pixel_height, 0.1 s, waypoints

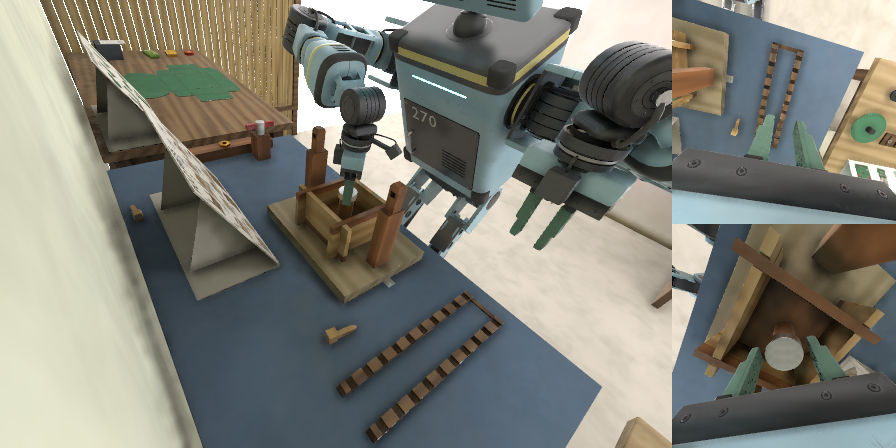R 78 420 616, 0 100 0, -14 0 -99, 60. L 317 270 332, 1 100 -1, 61 -1 -79, 26. Base. Camera 567, 7 65 76, 99 -11 0

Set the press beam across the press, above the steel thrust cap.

R349185163500500500510 L530232297501500499500 B501500500
